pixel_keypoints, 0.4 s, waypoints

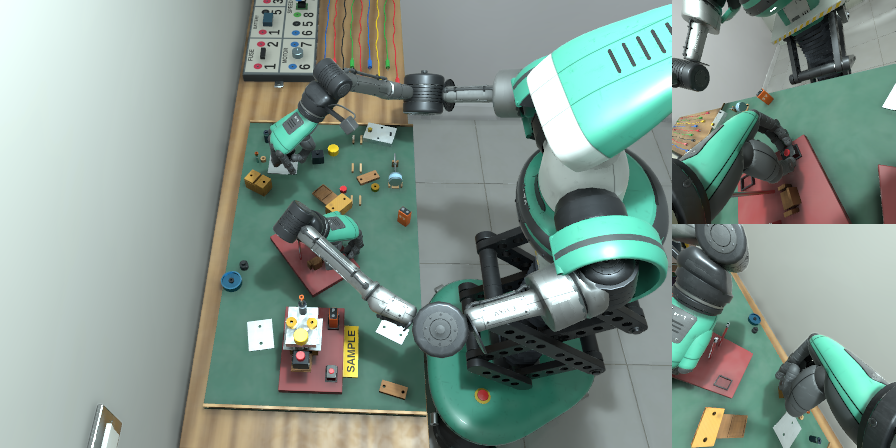R -92 -118 1270, -1 56 83, -88 39 -27, 0, tips 21 44 80, 18 48 125, 6 43 74, -10 40 66, -22 39 59. L 16 68 1299, 0 56 83, -83 46 -32, 17, tips 16 -31 124, 23 -63 125, 6 -63 125, -10 -43 56, -22 -42 51. Base. Camera 1157, 0 -57 -82

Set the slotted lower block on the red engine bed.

R453358500t501500500i500499500m500500500r500500500l501499501 L507498500497553499515537501t500506500i500496501m500496501r500504506l501502506 B500500500
